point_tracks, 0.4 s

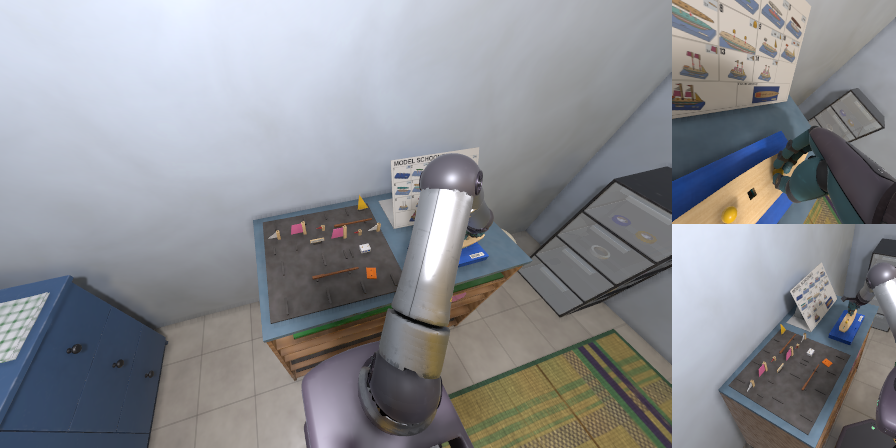R 485 52 912, -1 67 74, 69 -53 49, 5, tips 15 37 124, 23 56 126, 6 58 125, -10 40 64, -22 39 58. Base. Head -16 47. Camera 812, 0 -67 -74
0: (474.6, 214.9, 0.823)
1: (459.3, 238.3, 0.906)
2: (462.1, 234.6, 0.918)
3: (0.015, 0.037, 0.124)
4: (0.023, 0.056, 0.126)
5: (0.006, 0.058, 0.125)
6: (-0.010, 0.040, 0.064)
7: (-0.022, 0.039, 0.058)
base: (0.000, 0.000, 0.000)
head: (-0.278, 0.826)

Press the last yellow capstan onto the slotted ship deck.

0: (474.6, 210.2, 0.807)
1: (457.7, 236.6, 0.883)
2: (463.2, 228.9, 0.909)
3: (0.015, 0.020, 0.124)
4: (0.023, 0.074, 0.126)
5: (0.006, 0.075, 0.125)
6: (-0.010, 0.040, 0.065)
7: (-0.022, 0.039, 0.059)
